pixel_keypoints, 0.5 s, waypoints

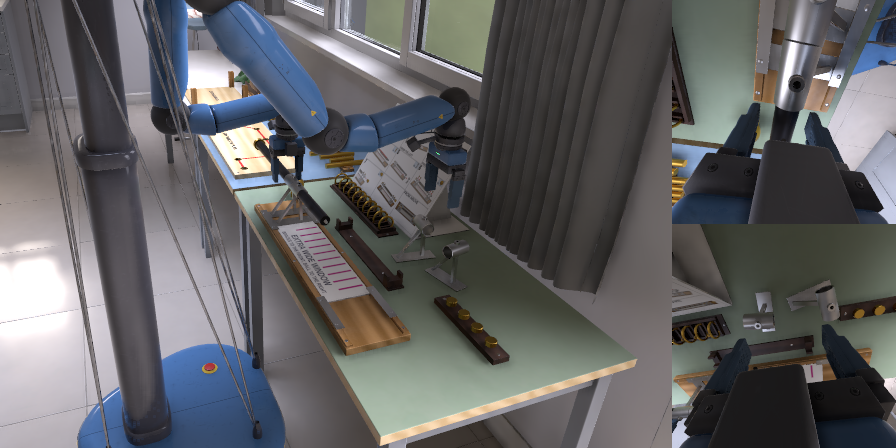R 257 -73 1404, -4 88 46, 38 44 -81, 94. L -145 -141 1699, -5 89 46, -92 14 -36, 60. Base. Camera 781, 4 -88 -46

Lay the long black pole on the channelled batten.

R610385500 L433341587420397585444393584 B500500500
